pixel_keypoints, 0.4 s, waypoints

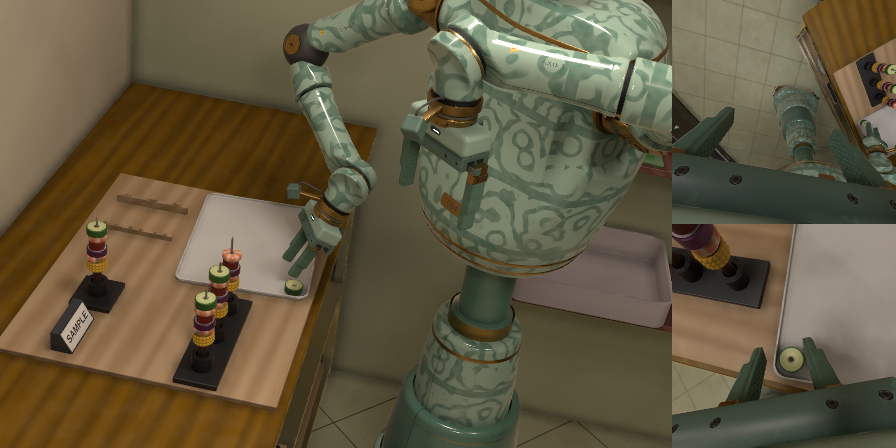R -86 77 2031, -56 75 35, -24 -55 80, 44. L 132 -35 1372, -12 83 54, -58 -50 64, 110. Base. Camera 1254, 12 -83 -54

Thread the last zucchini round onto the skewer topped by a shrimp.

R494498508462578509456553506 L614340500 B500500500
